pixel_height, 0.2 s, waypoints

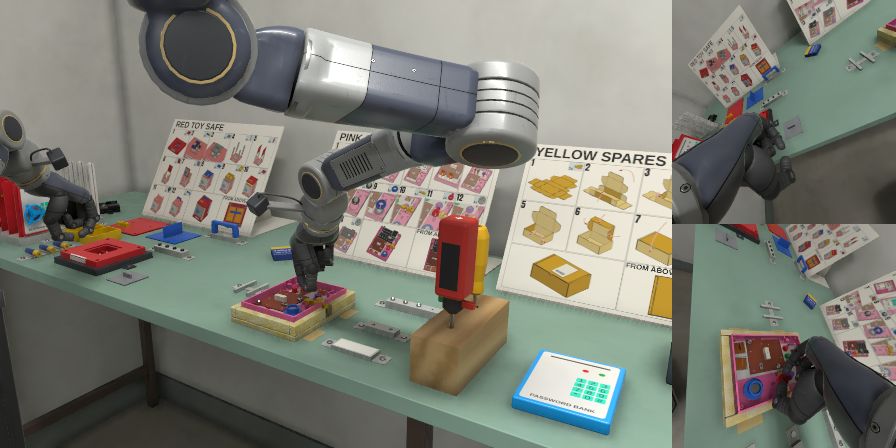R -54 375 937, 1 100 -6, -26 6 96, 6, tips 17 32 107, 18 59 109, 7 45 63, -10 43 56, -22 42 51. L -476 313 1030, 0 100 0, -42 0 -91, 3, tips 18 -33 106, 18 -60 107, 7 -43 74, -10 -40 66, -22 -39 60. Base. Camera 428, 0 27 96, 100 1 0

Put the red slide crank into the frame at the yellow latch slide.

R306295044500500500496t500501498i501496498m500499501r500500501l501499501 L075241115500500500501t500501500i500500500m500500500r500500500l501500500 B500500500
